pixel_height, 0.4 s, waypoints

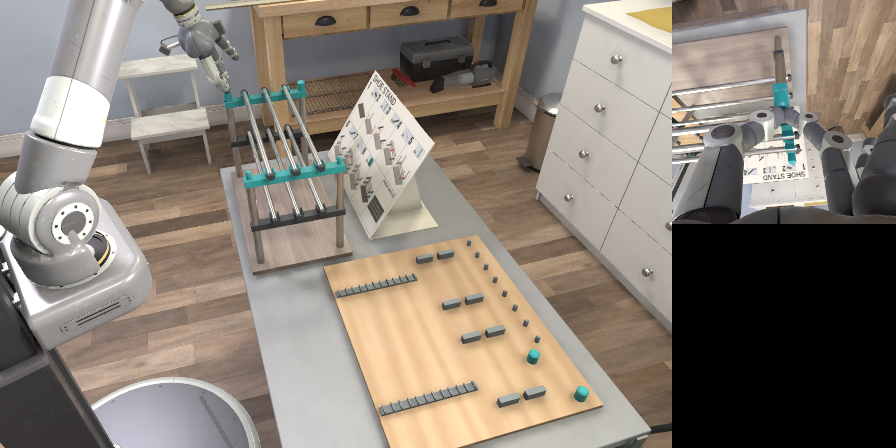R -299 590 1275, 30 95 10, -11 -7 99, 0, tips 0 -12 176, 30 118 163, 0 8 178, -30 117 164. Base. Camera 900, -1 64 76, 100 1 0

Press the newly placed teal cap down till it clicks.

R224092283t500504499i500498502m500492497r500499502 B500500500
